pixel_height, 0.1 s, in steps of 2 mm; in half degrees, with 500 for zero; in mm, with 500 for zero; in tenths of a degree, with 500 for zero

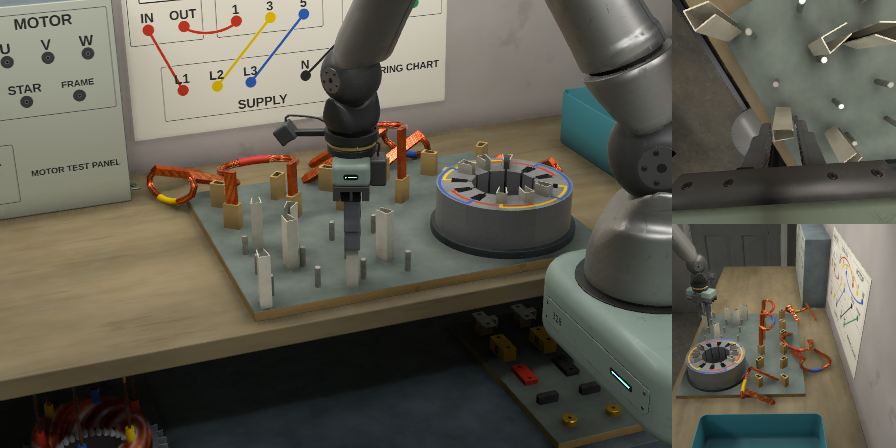R 11 643 1352, 0 100 0, 3 0 100, 29. Base. Camera 1532, -1 42 91, 100 2 0

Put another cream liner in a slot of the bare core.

R351234445500500500491
